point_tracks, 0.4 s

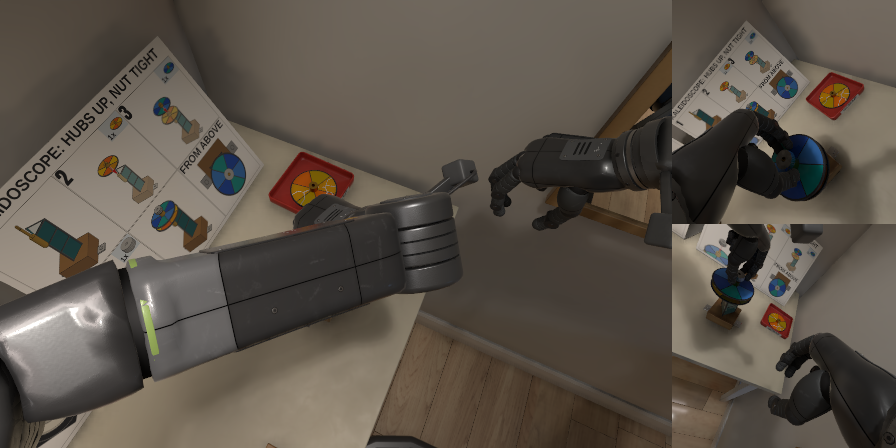R 237 -14 520, 1 49 87, -83 -49 28, 33, tips 15 23 124, 23 71 126, 6 70 125, -10 40 66, -22 39 60. L 0 34 538, 1 48 88, 72 61 -34, 27, tips 16 -26 125, 24 -67 126, 6 -68 125, -10 -41 62, -22 -40 57. Base. Camera 691, -1 -49 -87
0: (566.8, 151.4, 0.416)
1: (541.0, 222.1, 0.513)
2: (501.3, 202.0, 0.528)
3: (0.015, 0.023, 0.124)
4: (0.023, 0.071, 0.126)
5: (0.006, 0.070, 0.125)
6: (-0.010, 0.040, 0.066)
7: (-0.022, 0.039, 0.060)
10: (333.9, 201.0, 0.433)
11: (348.0, 260.3, 0.530)
12: (322.8, 238.0, 0.546)
13: (0.016, -0.026, 0.125)
14: (0.024, -0.067, 0.126)
15: (0.006, -0.068, 0.125)
16: (-0.010, -0.041, 0.062)
17: (-0.022, -0.040, 0.057)
base: (0.000, 0.000, 0.000)

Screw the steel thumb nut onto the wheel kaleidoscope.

0: (565.8, 151.2, 0.416)
1: (540.0, 221.8, 0.513)
2: (500.6, 201.9, 0.528)
4: (0.023, 0.072, 0.126)
10: (334.2, 200.4, 0.433)
11: (352.7, 247.6, 0.539)
12: (318.0, 250.5, 0.538)
13: (0.015, -0.026, 0.125)
14: (0.023, -0.067, 0.126)
16: (-0.010, -0.041, 0.065)
17: (-0.021, -0.040, 0.058)
